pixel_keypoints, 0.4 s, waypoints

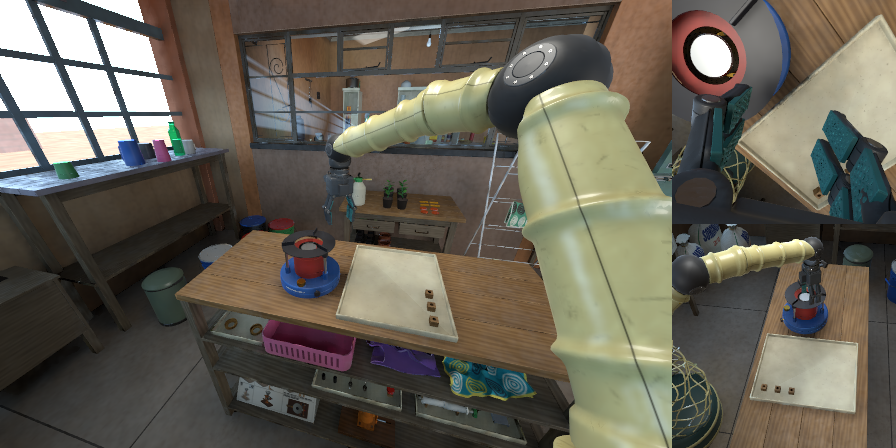R 13 -26 800, 0 89 45, 95 -14 26, 68. Camera 1435, 0 -90 -44

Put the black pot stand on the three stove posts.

done
